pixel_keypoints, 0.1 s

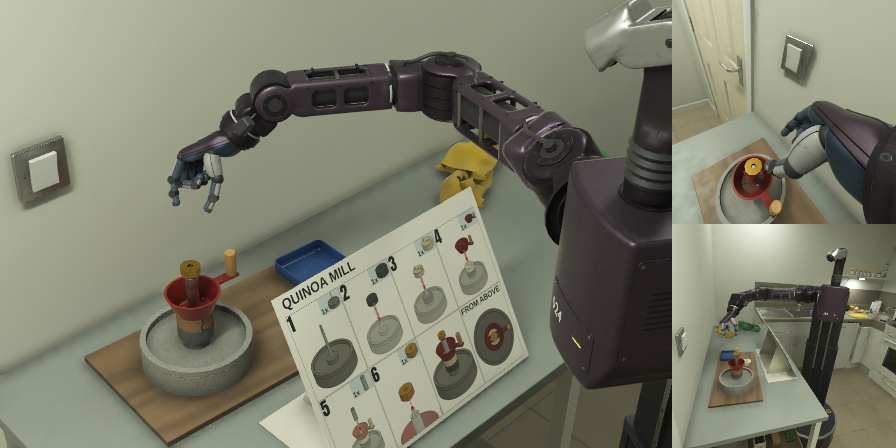R -216 -33 1604, -16 98 13, -94 -19 27, 25, tips 13 14 104, 13 66 105, 5 37 62, -8 33 56, -17 33 50. Base. Camera 1175, 1 -82 -57

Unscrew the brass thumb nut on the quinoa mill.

R368356495370478497342468501t500500500i500500500m500500500r500500500l499500500 B500500500
